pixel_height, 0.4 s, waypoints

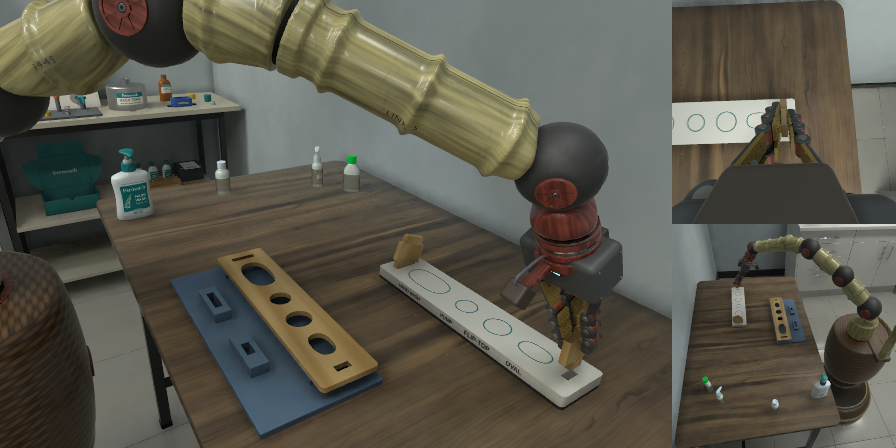R 321 378 497, 39 89 24, 53 -1 -85, 9. Base. Camera 465, 1 41 91, 100 -2 0

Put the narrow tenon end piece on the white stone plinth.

R578338082500500500491 B500500500
